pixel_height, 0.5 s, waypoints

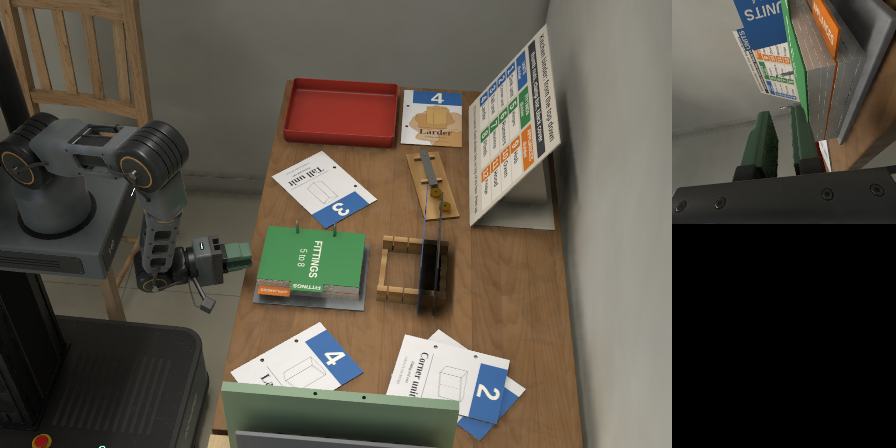R -185 1387 1227, 97 5 26, -6 100 0, 16. Base. Camera 1464, 0 73 69, 100 0 0

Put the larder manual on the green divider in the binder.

R259270111476532542540
